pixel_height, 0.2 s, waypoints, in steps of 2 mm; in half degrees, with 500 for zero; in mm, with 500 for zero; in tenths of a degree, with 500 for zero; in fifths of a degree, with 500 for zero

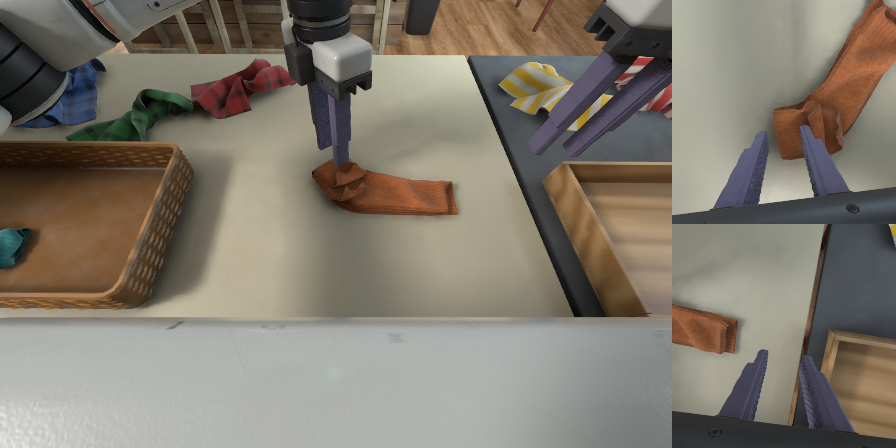R 290 249 266, -7 100 0, 100 7 -1, 39. L -5 316 326, 6 99 -9, 54 -10 -83, 39. Base. Head 0 60. Camera 1145, 0 87 50, 100 0 0

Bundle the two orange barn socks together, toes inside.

R557142448 L331157407499499500497 B500500500
